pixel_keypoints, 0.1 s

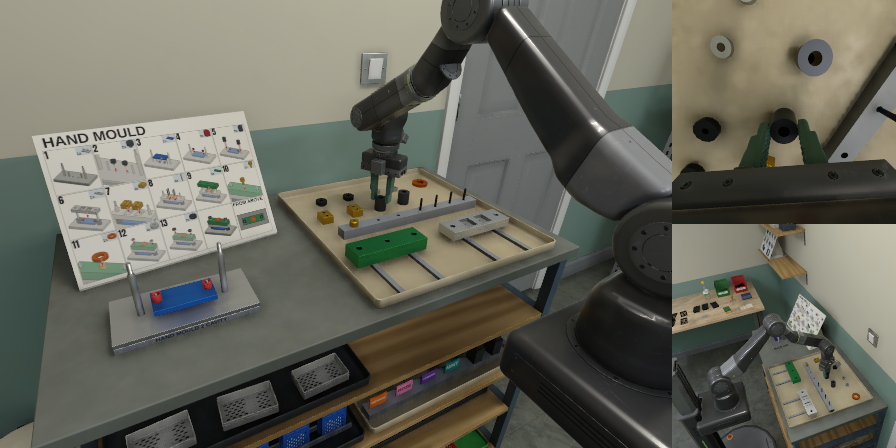R 122 -74 1095, -3 88 48, 84 28 -46, 31. Base. Camera 499, 3 -88 -48

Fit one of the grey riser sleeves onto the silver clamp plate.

R548384492540448486547450499 B500500500
